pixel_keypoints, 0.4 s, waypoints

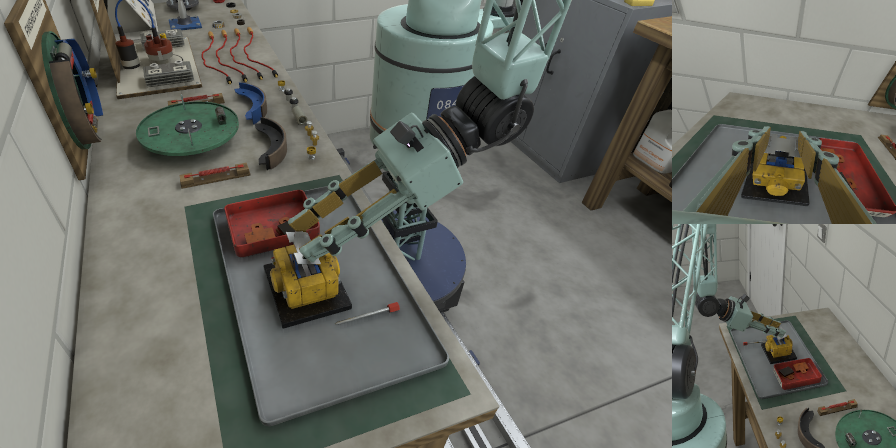R -40 15 721, -82 56 13, -33 -64 69, 55. Base. Camera 637, 1 -74 -68

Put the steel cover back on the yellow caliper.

R535454506479537510468497501 B500500500
